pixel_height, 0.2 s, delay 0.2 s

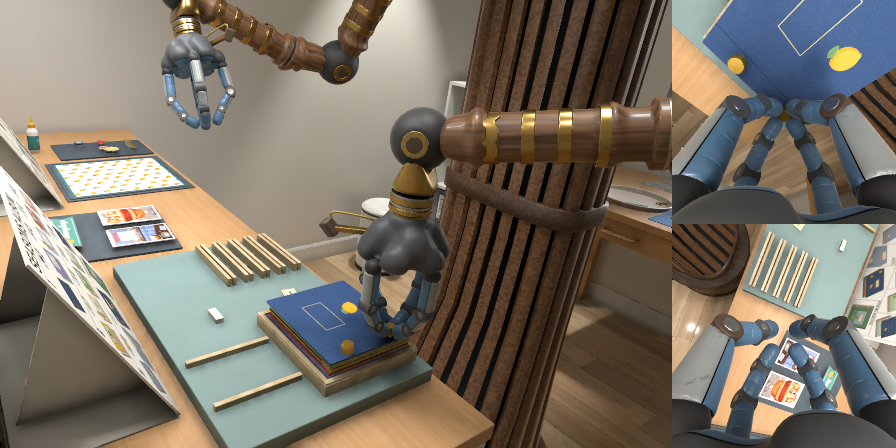R -256 248 1115, 29 87 -41, -94 17 -31, 25, tips 0 -23 179, 22 0 179, 0 22 179, -22 0 179. L 126 431 671, 0 100 0, -65 0 76, 14, tips 0 17 178, 17 1 178, 0 -16 178, -17 1 179. Base. Camera 531, 4 38 92, 100 -10 0

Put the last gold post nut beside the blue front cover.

R204118283500500500501t500499500i500501500m500500500r500500500 L391321099499484500486t500492496i490500495m500508496r510501495 B500500500
